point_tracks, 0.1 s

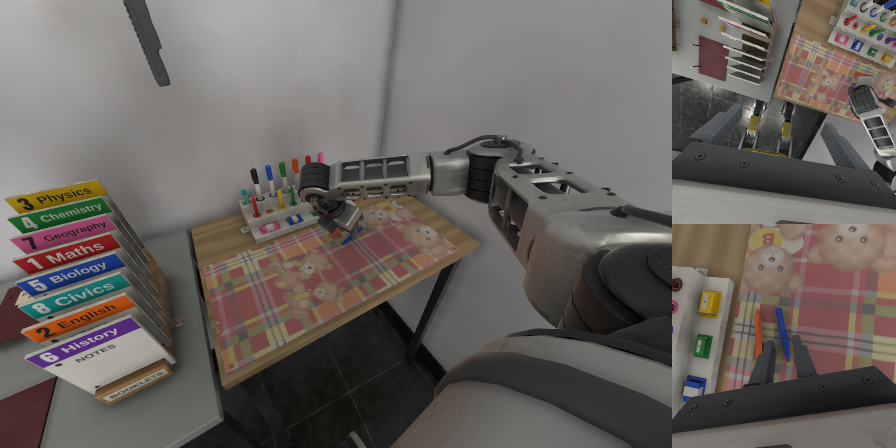R 30 13 630, 32 42 85, 77 41 -49, 24. L -219 -124 210, 0 77 64, 81 -37 45, 110. Base. Head -36 40. Camera 460, 0 -77 -64
0: (331.2, 205.6, 0.528)
1: (340.2, 224.6, 0.640)
2: (353.9, 231.9, 0.619)
10: (-73.3, -179.6, 0.133)
11: (162.6, 69.1, 0.239)
12: (-37.0, 86.3, 0.181)
base: (0.000, 0.000, 0.000)
head: (-0.621, 0.698)

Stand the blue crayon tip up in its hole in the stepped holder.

0: (330.9, 208.6, 0.533)
1: (339.8, 226.9, 0.646)
2: (353.3, 234.2, 0.624)
head: (-0.622, 0.696)
